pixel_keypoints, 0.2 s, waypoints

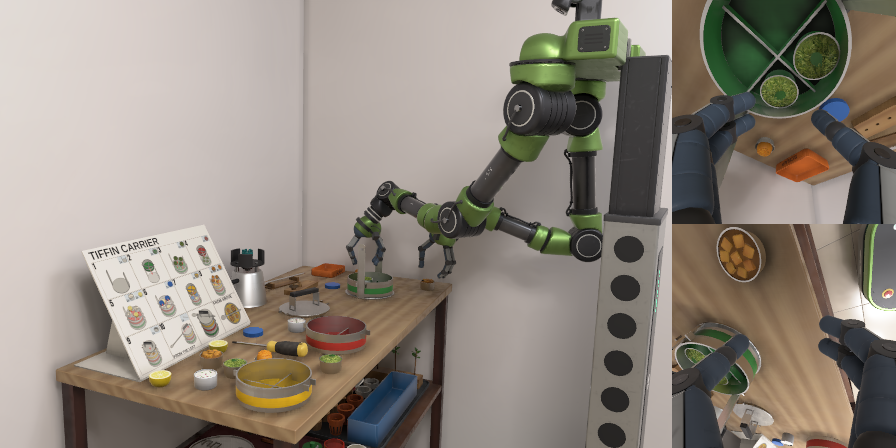R 311 144 1896, -26 94 22, 70 34 -63, 65, tips 0 -42 145, 12 41 147, -12 40 146. L 96 120 1944, -6 94 34, -98 2 -22, 53, tips 0 35 145, 12 -35 147, -12 -35 147. Base. Camera 1342, 2 -99 -15

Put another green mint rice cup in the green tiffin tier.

R606513500583556502606574498t500500500i500500500m500500500 L527465455511519455536518457t500504500i500497500m500497499 B499501500
